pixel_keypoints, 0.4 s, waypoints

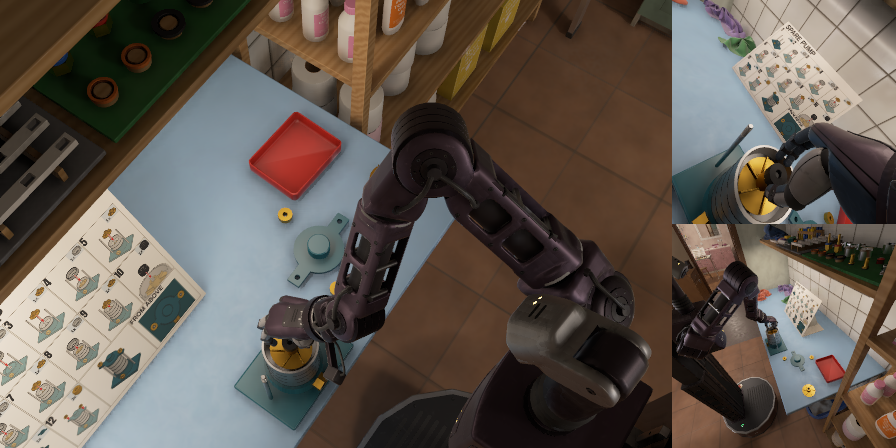R -74 180 1164, -2 41 91, -97 -24 9, 30, tips 12 18 104, 20 60 106, 5 61 105, -8 34 54, -18 33 47. Base. Camera 1305, 1 -41 -91

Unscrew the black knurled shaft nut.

R448639500461691496445656505t500501500i500500500m500500500r500500501l500500502 B500500500
